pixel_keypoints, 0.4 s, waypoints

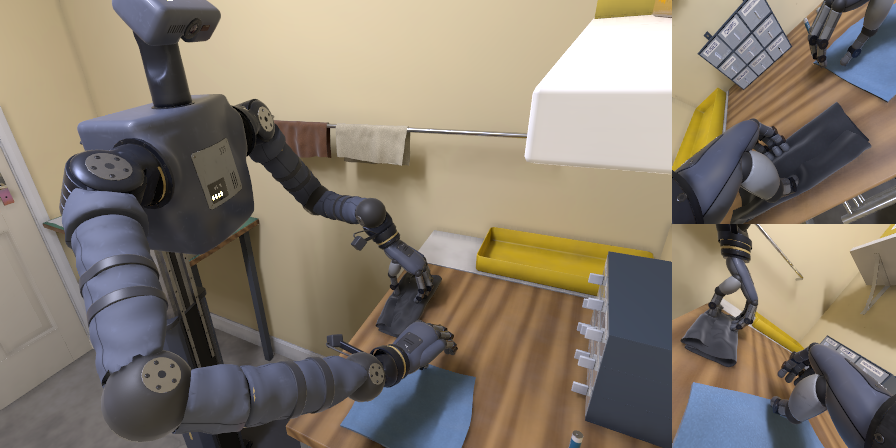R 185 256 793, 49 54 69, 57 -80 22, 29, tips 14 25 124, 21 69 125, 4 69 125, -13 70 122, -27 71 110. L 176 173 985, 5 89 46, -86 -19 47, 37, tips 15 -21 124, 21 -73 125, 4 -73 125, -13 -71 122, -28 -74 109. Base. Camera 768, -8 -89 -44

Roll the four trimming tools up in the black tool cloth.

R569659500584709499599673501t500500500i500499500m500500500r500500500l500500500 L571541500562599496578607503t500491498i500505499m500504499r500506500l500506500 B500500500
